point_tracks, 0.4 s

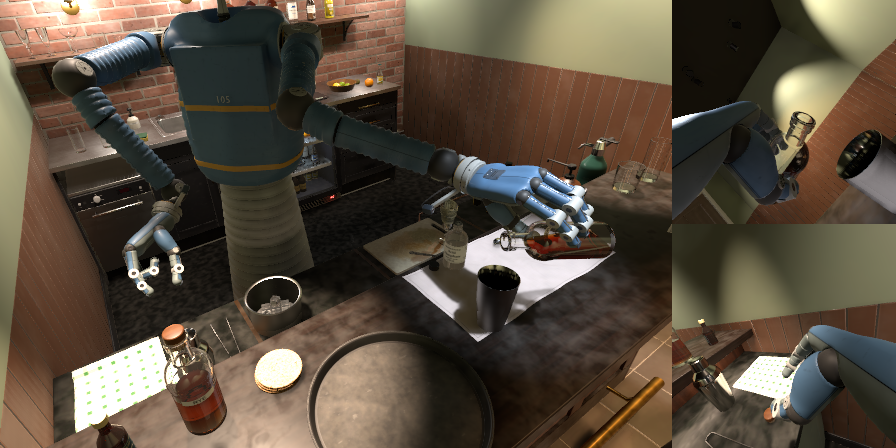R -502 170 1158, 44 88 -16, -78 29 -55, 32, tips 26 35 198, 28 115 200, 11 70 120, -19 65 106. L 465 32 848, 69 72 -7, -16 24 96, 69, tips 27 -27 198, 36 -122 200, 7 -123 200, -22 -114 193. Camera 1778, -6 -84 -54
0: (145.8, 244.9, 1.177)
1: (170.0, 278.7, 1.172)
2: (151.7, 285.4, 1.144)
3: (0.026, 0.035, 0.198)
4: (0.028, 0.115, 0.200)
5: (0.011, 0.070, 0.120)
6: (-0.019, 0.065, 0.106)
10: (514.1, 197.9, 0.855)
11: (541.5, 242.4, 0.890)
12: (570.4, 233.9, 0.805)
13: (0.027, -0.027, 0.198)
14: (0.036, -0.122, 0.200)
15: (0.007, -0.123, 0.200)
16: (-0.022, -0.114, 0.193)

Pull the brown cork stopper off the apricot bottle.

0: (139.9, 232.0, 1.179)
1: (164.1, 265.6, 1.174)
2: (145.9, 271.9, 1.145)
3: (0.027, 0.035, 0.198)
4: (0.027, 0.114, 0.200)
10: (513.9, 197.1, 0.855)
11: (543.6, 241.0, 0.883)
12: (567.7, 233.7, 0.811)
13: (0.029, -0.073, 0.186)
14: (0.036, -0.094, 0.194)
15: (0.008, -0.107, 0.196)
16: (-0.022, -0.116, 0.194)
